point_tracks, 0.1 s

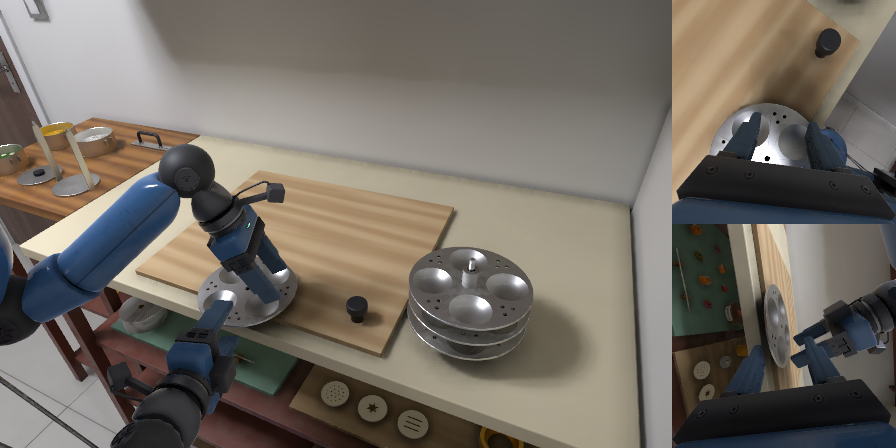R -166 152 681, 15 -43 89, -3 -90 -43, 56. L -103 91 745, 47 74 49, -4 57 -82, 62. Base. Camera 550, -7 -82 -57
0: (188.4, 384.4, 0.574)
1: (227.2, 344.9, 0.697)
2: (220.2, 303.8, 0.664)
10: (229.2, 224.6, 0.687)
11: (267.8, 296.2, 0.711)
12: (275.7, 262.5, 0.779)
base: (0.000, 0.000, 0.000)

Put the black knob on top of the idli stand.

0: (193.1, 371.8, 0.589)
1: (230.2, 335.4, 0.712)
2: (223.6, 294.7, 0.680)
10: (248.8, 214.6, 0.666)
11: (286.9, 288.3, 0.690)
12: (296.6, 257.3, 0.750)
